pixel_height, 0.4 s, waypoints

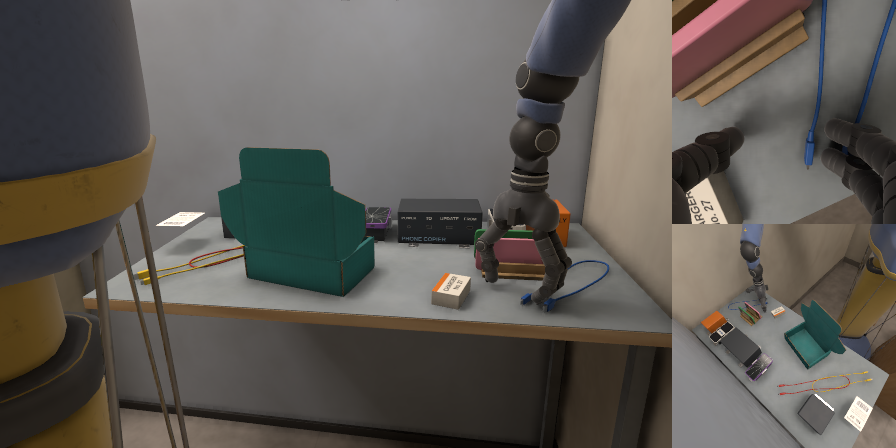R 316 372 755, -2 100 2, 67 3 -74, 74, tips 0 -49 176, 15 47 178, -15 47 178. Base. Camera 400, -1 31 95, 100 5 0

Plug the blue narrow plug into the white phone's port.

R516282025499500500501t500499500i500500500m500500500 B500500500
